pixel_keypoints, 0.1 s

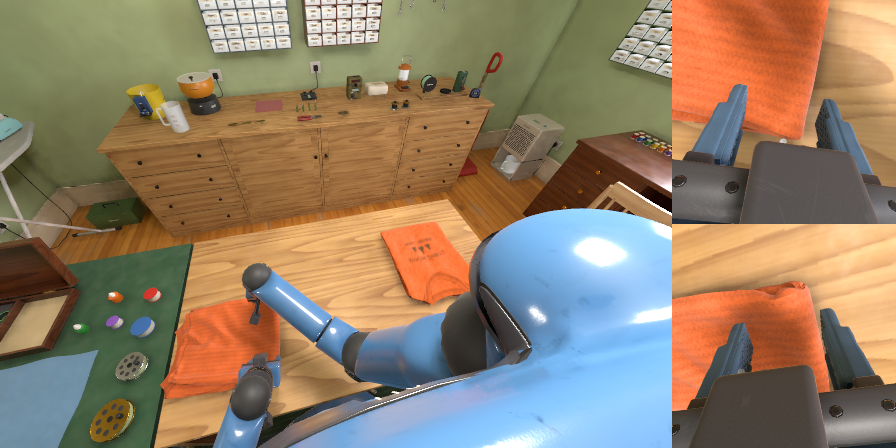R -232 252 824, -13 50 85, 98 -4 17, 60. L -202 398 696, -15 24 96, 99 -4 17, 61. Base. Head -29 49. Camera 866, -1 -67 -75

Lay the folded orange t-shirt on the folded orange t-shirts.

R425595501418611501442608501 L422729501442703501413709501 B492477500
